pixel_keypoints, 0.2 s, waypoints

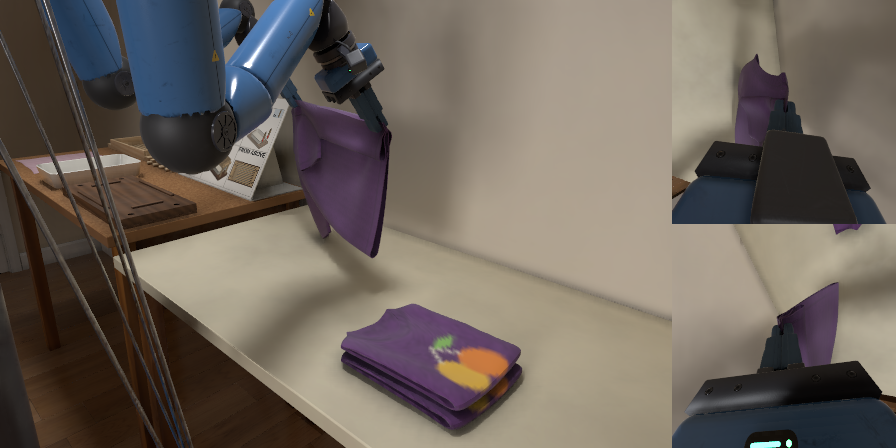R 69 -173 828, 49 70 51, -75 64 -15, 4. L -99 -292 1151, 50 70 51, 75 -65 15, 4. Base. Camera 1199, 1 -94 -34

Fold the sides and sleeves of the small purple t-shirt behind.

R521245509556331514549341514 L429242494462301500453313498 B500500500
